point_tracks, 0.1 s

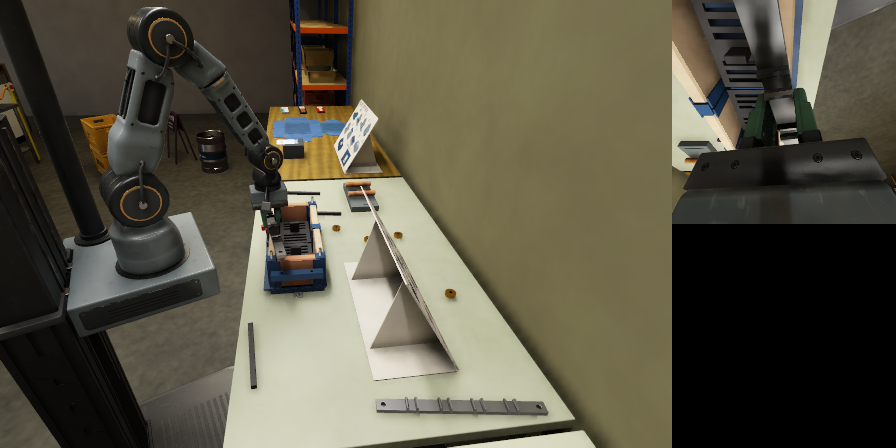R -184 -11 1016, -2 86 51, -95 14 -27, 24. Base. Camera 682, 2 -86 -51
0: (266.4, 180.1, 0.956)
1: (277.6, 218.1, 1.022)
2: (262.1, 220.2, 1.011)
base: (0.000, 0.000, 0.000)

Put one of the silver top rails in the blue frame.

0: (266.1, 179.4, 0.954)
1: (273.1, 218.1, 1.018)
2: (266.0, 219.1, 1.012)
base: (0.050, -0.003, -0.108)
